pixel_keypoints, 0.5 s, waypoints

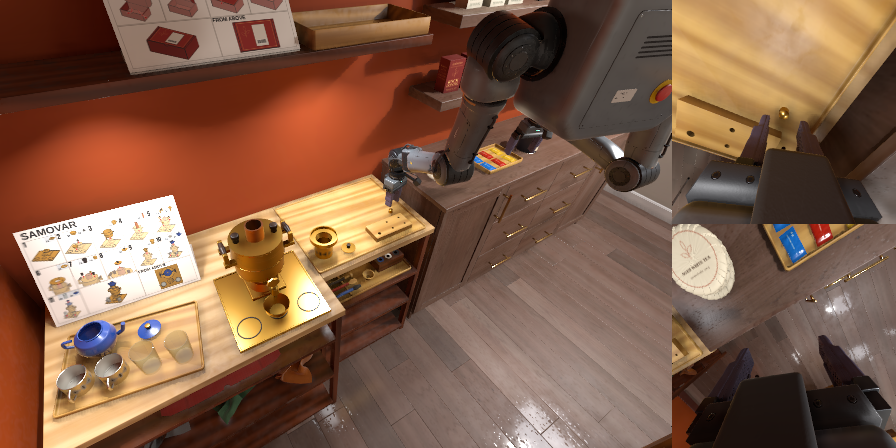R 714 -289 1336, -6 63 78, 98 -12 18, 94. L 235 -97 1435, -3 74 67, 70 -46 54, 40. Base. Camera 1732, 3 -74 -67

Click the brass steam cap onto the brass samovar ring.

R697348500 L558442522 B500500500
